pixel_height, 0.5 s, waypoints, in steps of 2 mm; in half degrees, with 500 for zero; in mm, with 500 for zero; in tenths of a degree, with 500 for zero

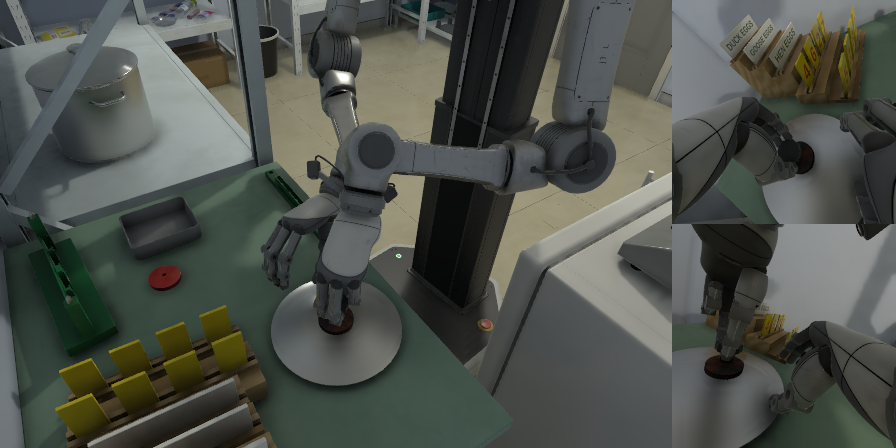R -61 590 532, -16 81 -56, -73 -48 -49, 61, tips 12 13 134, 25 90 136, 6 89 135, -11 90 131. L 0 564 461, 0 100 -1, 30 1 95, 32, tips 14 -24 134, 26 -73 136, 7 -71 136, -11 -47 60. Base. Camera 1476, 0 66 75, 100 0 0

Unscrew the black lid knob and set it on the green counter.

R301279442499500500507t499493500i500500500m500500500r500500500 L336293464501595499514t499506500i499492499m500489498r500503506 B500500500
